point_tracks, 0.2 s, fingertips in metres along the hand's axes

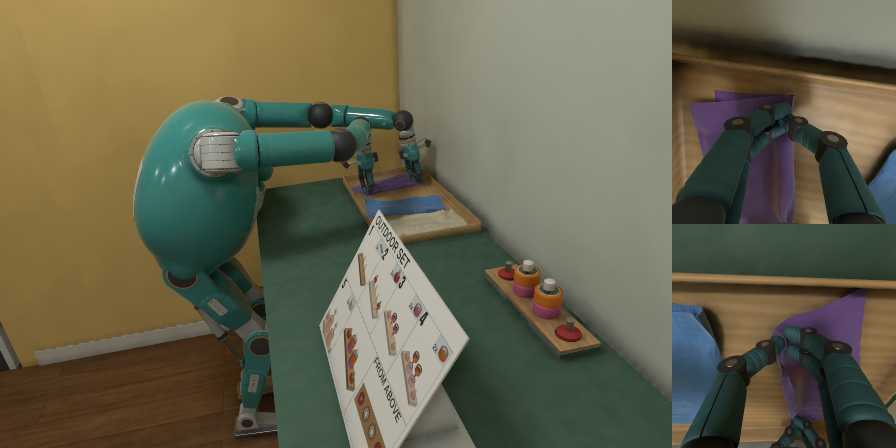R 119 -123 1710, 16 86 48, -27 -43 86, 0, tips 0 -7 147, 12 8 148, -12 8 149. L 302 -167 1762, 30 81 50, 27 43 -86, 0, tips 0 2 145, 12 0 147, -12 -3 146. Base. Camera 667, -9 -90 -43
0: (363.9, 157.8, 1.653)
1: (369.0, 189.9, 1.702)
2: (367.2, 187.8, 1.719)
3 thumb: (0.000, -0.007, 0.147)
4 index: (0.012, 0.008, 0.148)
5 middle: (-0.012, 0.008, 0.149)
10: (409.3, 149.1, 1.702)
11: (417.7, 178.8, 1.753)
12: (415.4, 176.9, 1.770)
13 thumb: (0.000, 0.002, 0.145)
14 index: (0.012, 0.000, 0.147)
15 middle: (-0.012, -0.003, 0.146)
base: (0.000, 0.000, 0.000)

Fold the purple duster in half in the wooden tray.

0: (364.0, 158.2, 1.653)
1: (369.1, 190.3, 1.702)
2: (367.3, 188.2, 1.719)
3 thumb: (0.000, 0.008, 0.140)
4 index: (0.012, -0.004, 0.143)
5 middle: (-0.012, -0.006, 0.143)
10: (409.3, 148.1, 1.702)
11: (417.6, 178.0, 1.752)
12: (415.4, 176.2, 1.769)
13 thumb: (0.000, -0.008, 0.140)
14 index: (0.012, 0.008, 0.142)
15 middle: (-0.012, 0.005, 0.143)
